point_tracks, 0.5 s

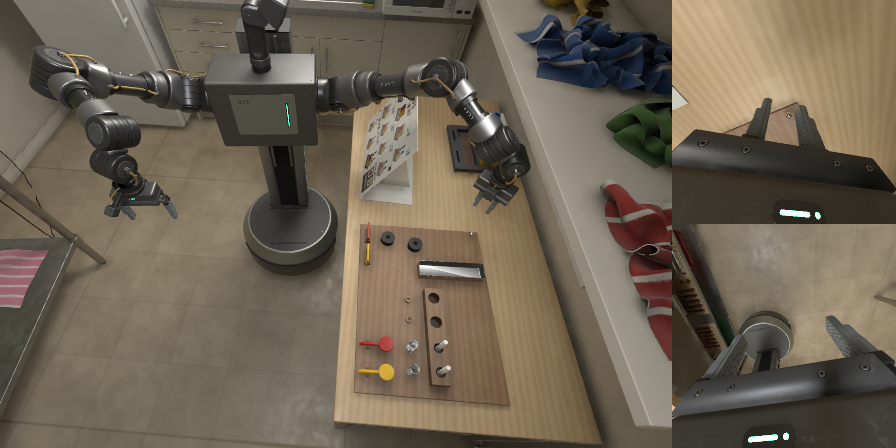R -532 -27 954, -2 55 84, -100 2 -4, 110. L 476 -58 1062, -2 54 84, 73 58 -36, 34. Base. Camera 949, 2 -55 -84
0: (131.7, 187.3, 0.853)
1: (174.9, 213.2, 0.956)
2: (129.4, 213.9, 0.952)
10: (498.2, 181.0, 0.961)
11: (489.5, 209.9, 1.052)
12: (474.5, 200.4, 1.072)
base: (0.000, 0.000, 0.000)

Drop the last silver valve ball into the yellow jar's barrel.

0: (131.7, 187.3, 0.853)
1: (174.9, 213.1, 0.956)
2: (129.5, 213.8, 0.952)
10: (492.4, 202.2, 0.957)
11: (483.7, 230.0, 1.047)
12: (469.7, 219.2, 1.069)
